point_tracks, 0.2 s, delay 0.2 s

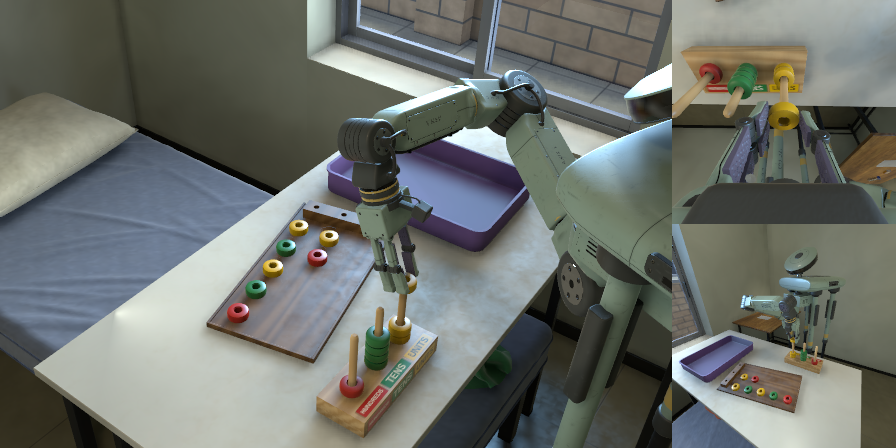R 112 85 1336, 26 87 42, 58 -49 65, 39. Base. Camera 1065, 2 -79 -61
0: (384.8, 210.8, 1.285)
1: (392.4, 283.1, 1.317)
2: (410.9, 264.4, 1.355)
base: (0.000, 0.000, 0.000)

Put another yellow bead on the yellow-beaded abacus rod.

0: (383.0, 238.4, 1.321)
1: (391.7, 306.8, 1.355)
2: (407.0, 290.8, 1.387)
